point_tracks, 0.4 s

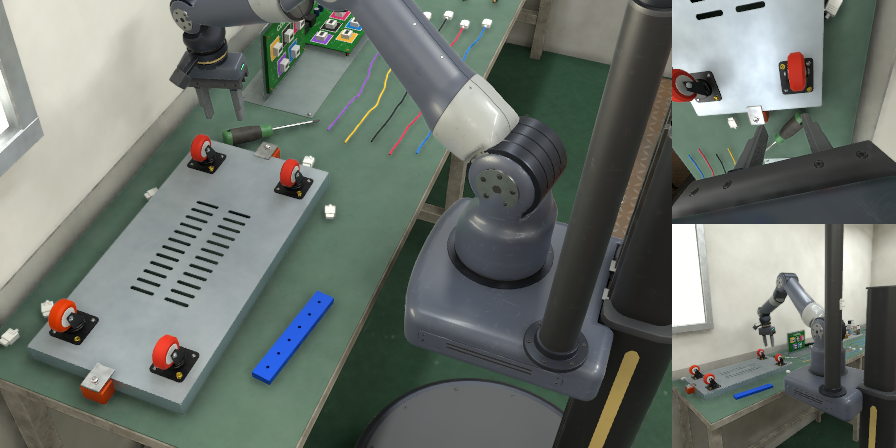R -206 -207 1574, 11 68 73, -97 -8 23, 50. Base. Camera 1049, 0 -71 -70
0: (209.4, 57.8, 1.486)
1: (241.4, 112.0, 1.566)
2: (205.9, 109.9, 1.582)
base: (0.000, 0.000, 0.000)

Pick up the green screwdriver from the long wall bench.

0: (213.3, 61.2, 1.528)
1: (242.0, 118.4, 1.597)
2: (218.4, 104.6, 1.635)
